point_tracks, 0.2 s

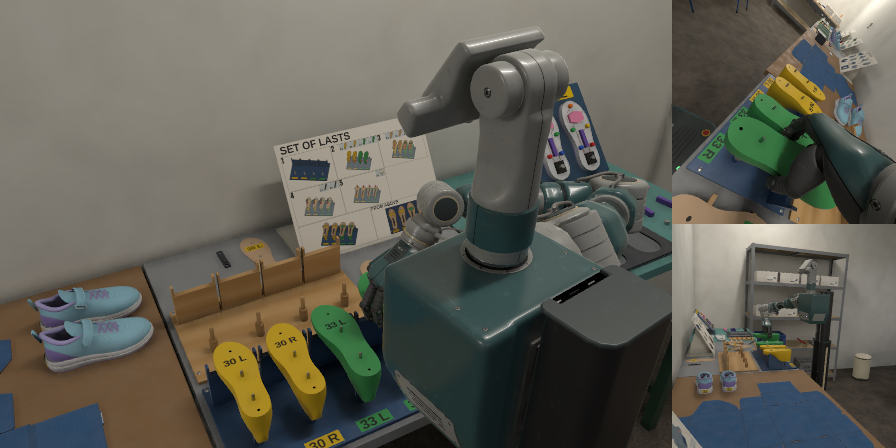R 107 164 1128, 5 84 53, -89 28 -36, 54, tips 15 10 124, 23 78 125, 6 81 125, -10 43 56, -22 41 51. Base. Camera 880, -3 -84 -53
0: (392.7, 259.2, 1.064)
1: (409.6, 305.2, 1.142)
2: (375.4, 318.7, 1.115)
3: (0.015, 0.010, 0.124)
4: (0.023, 0.078, 0.125)
5: (0.006, 0.081, 0.125)
6: (-0.010, 0.043, 0.056)
7: (-0.022, 0.041, 0.051)
base: (0.000, 0.000, 0.000)

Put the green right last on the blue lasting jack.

0: (392.6, 260.8, 1.066)
1: (406.3, 308.2, 1.140)
2: (378.7, 319.0, 1.119)
3: (0.018, 0.051, 0.114)
4: (0.021, 0.056, 0.121)
5: (0.005, 0.060, 0.119)
6: (-0.010, 0.044, 0.056)
7: (-0.021, 0.042, 0.051)
